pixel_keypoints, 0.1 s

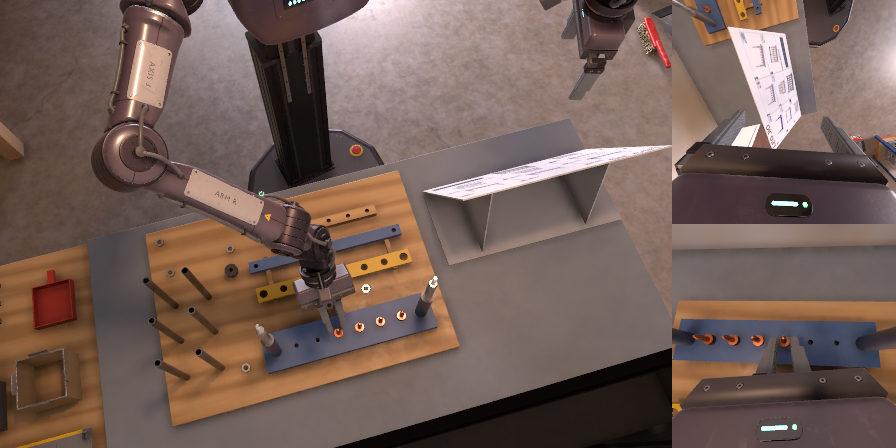R -1 202 1149, 23 81 54, -93 34 -11, 18. L 382 -260 900, 3 38 92, 6 -92 38, 110. Base. Camera 1216, -3 -39 -92

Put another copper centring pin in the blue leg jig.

R474547503500608504478621503 L765175500 B500500500
